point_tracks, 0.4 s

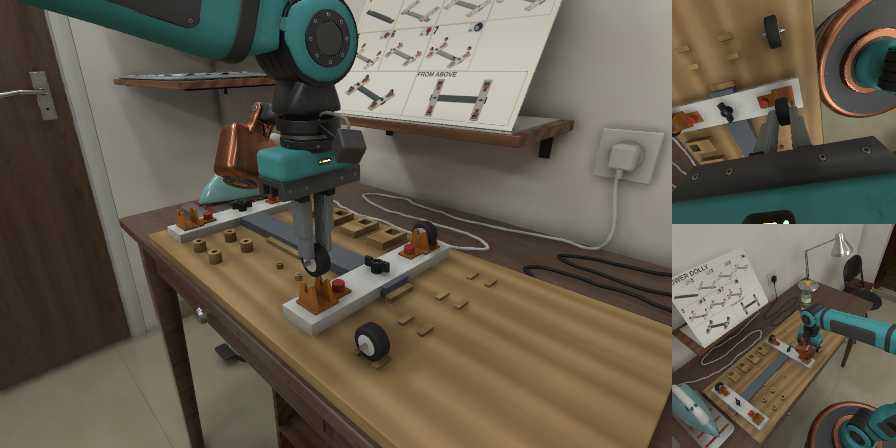R -26 25 473, 2 92 38, -74 27 -62, 17. Camera 1084, -2 -92 -38
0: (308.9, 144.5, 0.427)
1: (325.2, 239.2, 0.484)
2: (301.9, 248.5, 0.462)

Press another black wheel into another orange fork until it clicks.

0: (308.4, 150.8, 0.431)
1: (319.5, 246.1, 0.483)
2: (306.8, 251.3, 0.470)
